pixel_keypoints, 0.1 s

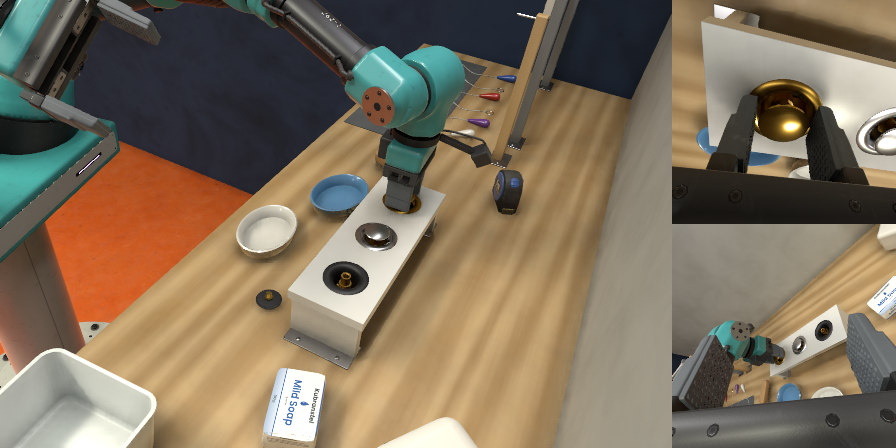R -208 -142 528, 90 43 2, -42 90 -12, 94. L 107 -50 873, -9 76 64, -42 55 -72, 43. Camera 612, 8 -76 -64

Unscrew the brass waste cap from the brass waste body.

R168196500 L580352500561464505570439496
